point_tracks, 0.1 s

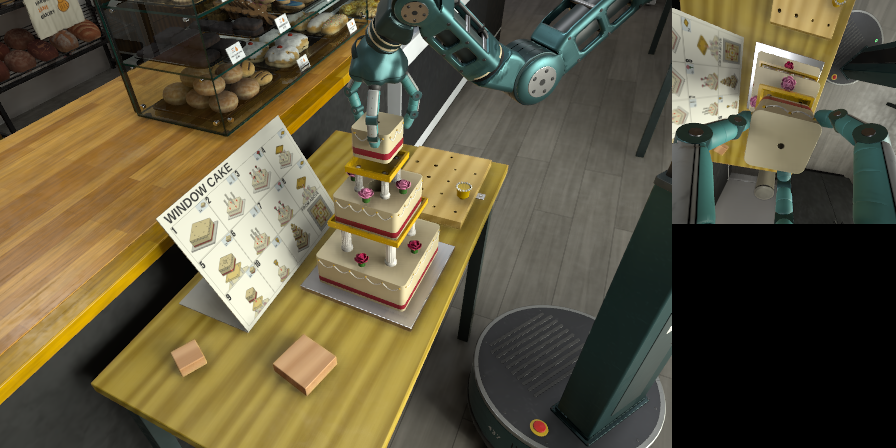R 79 -176 871, 7 76 65, 71 42 -57, 79, tips 0 -47 152, 42 24 153, -41 24 152. Base. Camera 782, -7 -76 -65
0: (377.8, 59.3, 0.793)
1: (358.5, 116.7, 0.899)
2: (400.6, 133.3, 0.843)
3: (0.000, -0.047, 0.152)
4: (0.042, 0.024, 0.153)
5: (-0.041, 0.024, 0.152)
base: (0.000, 0.000, 0.000)

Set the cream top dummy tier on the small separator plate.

0: (377.3, 63.2, 0.796)
1: (361.2, 121.3, 0.897)
2: (396.7, 135.5, 0.850)
3: (0.000, -0.034, 0.150)
4: (0.024, 0.014, 0.149)
5: (-0.023, 0.016, 0.149)
